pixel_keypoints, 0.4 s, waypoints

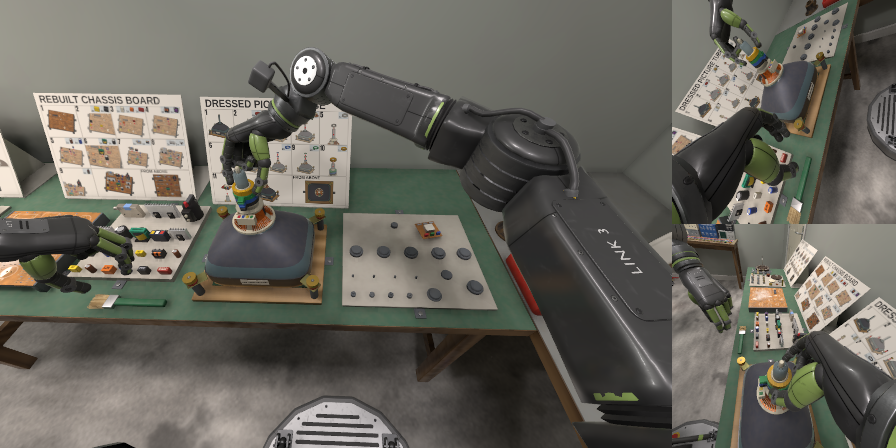R -173 -76 468, -23 91 34, -89 -34 31, 30, tips 15 16 124, 15 78 125, 6 44 74, -10 40 66, -22 39 59. L -378 84 408, -1 67 74, -73 50 -46, 41, tips 15 -19 124, 24 -75 125, 7 -75 125, -10 -40 66, -22 -40 59. Base. Head 2 47. Camera 526, 0 -68 -73

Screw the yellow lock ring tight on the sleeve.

R415334497416442499398432495t500502500i500491500m500500500r499500500l500500499 L204502500t500500500i500500500m500500500r500500500l500500500
